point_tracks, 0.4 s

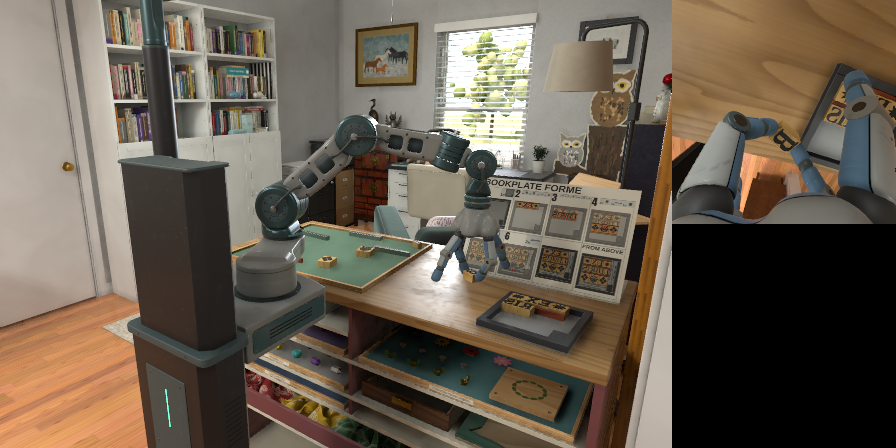R 329 114 1126, 0 97 26, 41 23 -88, 30, tips 0 -24 157, 105 0 152, 0 25 157, -105 0 152. Base. Camera 500, -1 -97 -26
0: (474.7, 222.0, 1.095)
1: (464.2, 266.7, 1.148)
2: (478.1, 273.4, 1.104)
3: (0.000, -0.024, 0.157)
4: (0.105, 0.000, 0.152)
5: (0.000, 0.025, 0.157)
6: (-0.105, 0.000, 0.152)
base: (0.000, 0.000, 0.000)

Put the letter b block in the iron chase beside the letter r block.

0: (515.9, 231.8, 1.044)
1: (510.6, 278.9, 1.091)
2: (511.6, 284.5, 1.058)
3: (0.000, -0.019, 0.155)
5: (0.000, 0.019, 0.155)
